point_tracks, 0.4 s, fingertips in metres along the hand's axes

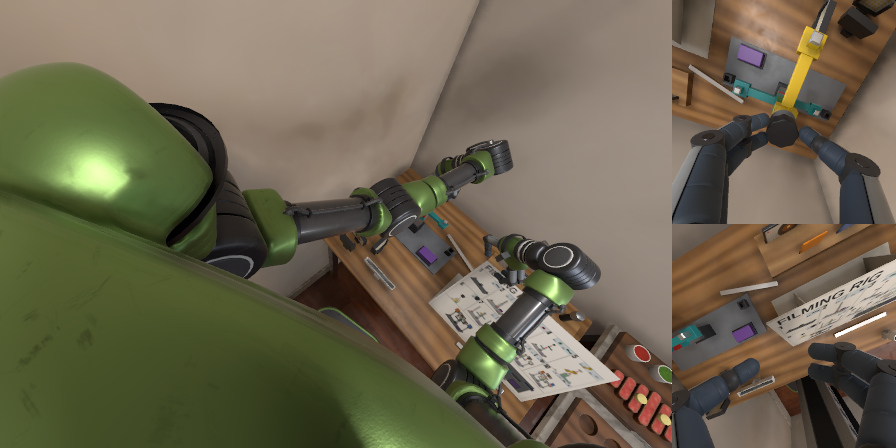R 465 121 728, 8 43 90, 32 84 -43, 46, tips 0 -32 129, 12 31 131, -12 31 131. L 353 -111 858, 0 43 90, -82 -52 25, 32, tips 0 25 145, 12 -24 147, -12 -24 147. Base. Camera 1029, 0 -43 -90
0: (515.3, 250.6, 0.620)
1: (485.3, 253.7, 0.742)
2: (498.6, 274.2, 0.714)
3 thumb: (0.000, -0.032, 0.129)
4 index: (0.012, 0.031, 0.131)
5 middle: (-0.012, 0.031, 0.131)
10: (450.9, 169.7, 0.749)
11: (429.5, 187.7, 0.864)
12: (443.1, 194.9, 0.851)
13 thumb: (0.000, 0.025, 0.145)
14 index: (0.012, -0.024, 0.147)
15 middle: (-0.012, -0.024, 0.147)
base: (0.000, 0.000, 0.000)

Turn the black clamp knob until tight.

0: (515.2, 250.5, 0.620)
1: (485.3, 253.7, 0.742)
2: (498.6, 274.1, 0.714)
3 thumb: (0.000, -0.033, 0.129)
4 index: (0.012, 0.031, 0.130)
5 middle: (-0.012, 0.030, 0.130)
10: (451.3, 169.7, 0.750)
11: (435.0, 187.7, 0.865)
12: (438.6, 195.0, 0.852)
13 thumb: (0.000, 0.001, 0.136)
14 index: (0.012, -0.005, 0.140)
15 middle: (-0.012, -0.005, 0.140)
